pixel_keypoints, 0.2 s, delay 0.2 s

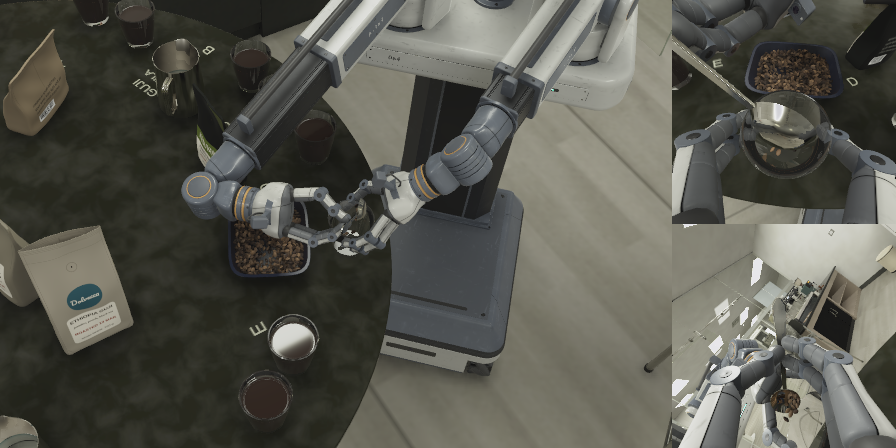R 8 -3 1401, 95 18 -24, -11 95 30, 0, tips 0 -7 144, 12 6 146, -12 5 145. L 26 2 1513, -77 44 47, -11 -81 58, 68, tips 0 45 145, 12 -40 147, -12 -39 146. Camera 1297, 4 -58 -81

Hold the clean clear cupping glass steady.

R432472509494469491494487489t500522487i500482490m500484491 L568454500512476497517526503t500478497i500519497m500518497
